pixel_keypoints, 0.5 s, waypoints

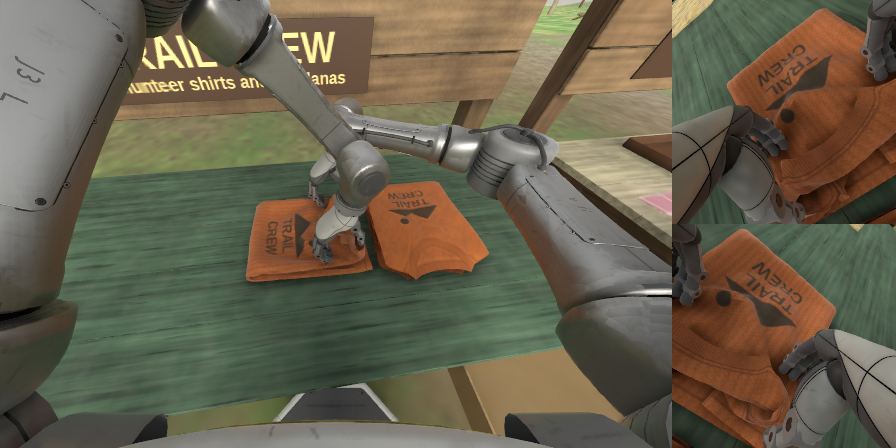R -4 -83 694, 36 58 73, -92 34 18, 70, tips 12 8 134, 25 94 136, 6 94 135, -12 94 131. L 21 53 572, 37 59 72, 92 -33 -20, 69, tips 12 -8 134, 25 -93 135, 7 -94 135, -11 -94 131. Base. Head 0 48. Camera 1320, 0 -67 -75

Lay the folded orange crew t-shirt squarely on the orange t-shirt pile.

R527410525554443515524462524t500499500i500500500m500501500 L537480536575515494541530526t500500500i500499500r499500501 B500500500 E499500
